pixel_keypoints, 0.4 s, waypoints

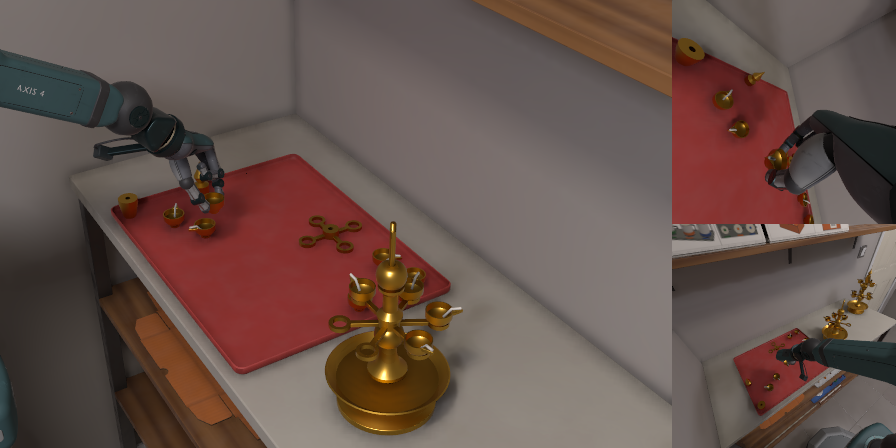R -198 -42 1539, 33 85 41, 38 -51 77, 17, tips 16 25 124, 15 70 125, 6 44 63. Base. Camera 930, 0 -83 -55

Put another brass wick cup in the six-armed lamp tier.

R395392418414511418425501409t500509498i501492498m500500500 B500500500
